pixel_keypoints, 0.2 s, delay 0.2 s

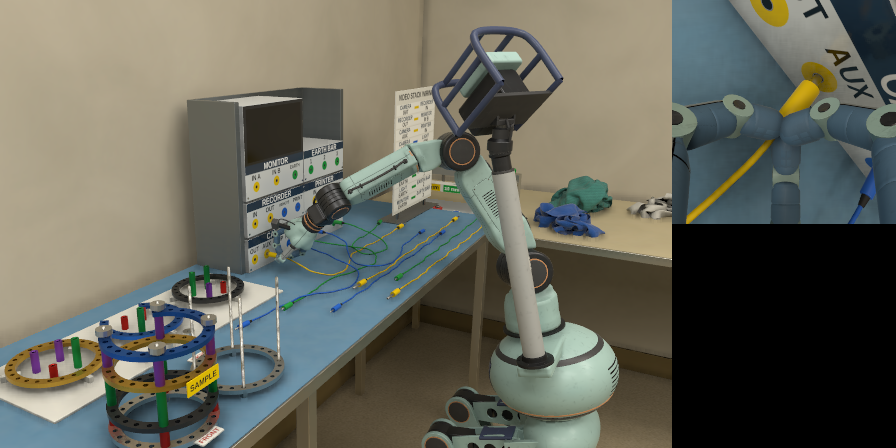R -159 89 1745, -61 58 54, 21 -54 81, 1, tips 0 -9 133, 5 3 130, -8 6 133. Base. Camera 606, 0 -96 -28

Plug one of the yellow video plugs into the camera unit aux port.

R461508507435546508437543504t500512492i491495493m515490488 B500500500
